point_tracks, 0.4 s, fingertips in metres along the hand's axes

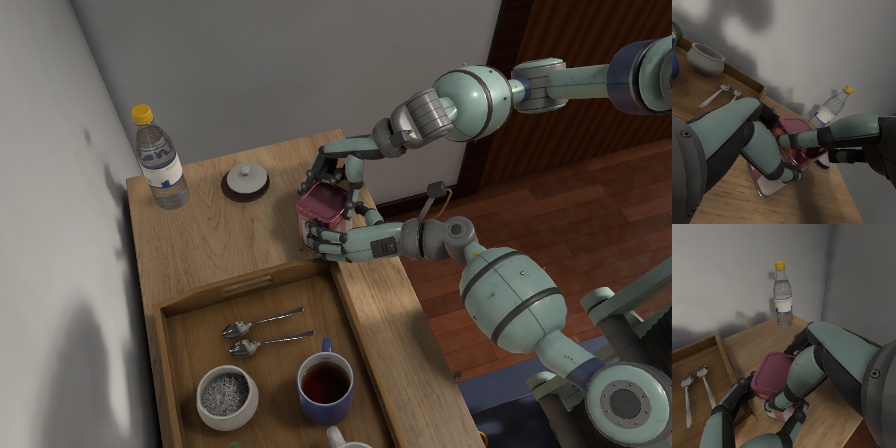R -19 -42 976, -35 87 34, -83 -46 33, 53, tips 15 0 125, 15 92 127, 6 44 67, -10 41 59. L -3 -12 990, -54 -38 75, 81 -47 35, 69, tips 17 -7 125, 21 -92 126, 4 -90 125, -12 -86 122. Camera 877, -1 -59 -81
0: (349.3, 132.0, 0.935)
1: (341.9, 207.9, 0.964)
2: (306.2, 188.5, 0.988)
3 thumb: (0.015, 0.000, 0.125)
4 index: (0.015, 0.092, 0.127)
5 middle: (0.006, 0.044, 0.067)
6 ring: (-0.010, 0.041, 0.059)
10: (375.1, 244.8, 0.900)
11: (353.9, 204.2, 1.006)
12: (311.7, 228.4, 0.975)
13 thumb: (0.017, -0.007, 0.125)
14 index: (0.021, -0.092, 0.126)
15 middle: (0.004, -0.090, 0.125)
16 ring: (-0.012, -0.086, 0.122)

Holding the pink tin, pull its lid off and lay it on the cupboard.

0: (348.5, 130.6, 0.933)
1: (337.7, 204.7, 0.964)
2: (309.2, 189.5, 0.984)
3 thumb: (0.017, 0.041, 0.121)
4 index: (0.017, 0.056, 0.126)
5 middle: (0.006, 0.044, 0.064)
6 ring: (-0.010, 0.042, 0.056)
10: (373.5, 249.9, 0.912)
11: (349.5, 211.3, 1.015)
12: (314.9, 231.5, 0.989)
13 thumb: (0.019, -0.058, 0.110)
14 index: (0.021, -0.061, 0.123)
15 middle: (0.004, -0.070, 0.122)
16 ring: (-0.012, -0.079, 0.121)
